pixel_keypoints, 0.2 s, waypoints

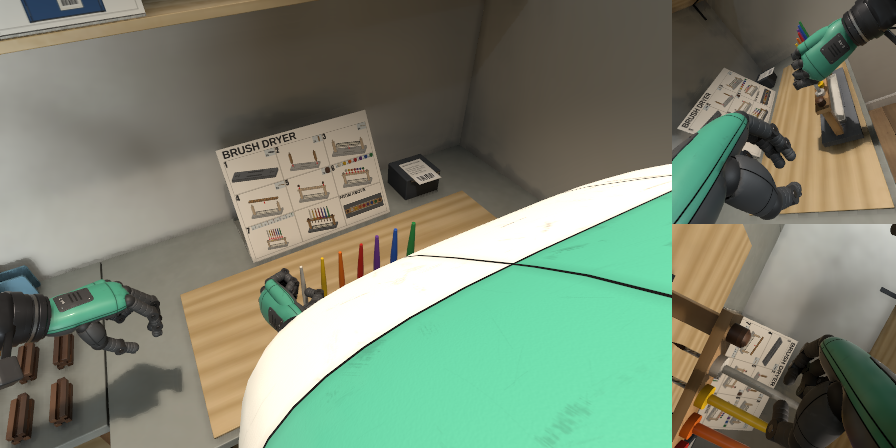R -58 106 696, 36 -40 84, -93 -19 31, 9, tips 18 30 106, 18 64 108, 7 43 72, -10 41 61, -22 40 55. L -295 171 603, 26 64 72, -67 66 -35, 22, tips 15 -28 124, 24 -65 125, 7 -65 125, -10 -40 66, -21 -39 60. Base. Camera 763, -5 -75 -66

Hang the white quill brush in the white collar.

R428633462473575466456568469t500501500i500500500m500500501r500499503l501499503 L250605500294684499319648501t500500500r500499499l501501499 B500500500
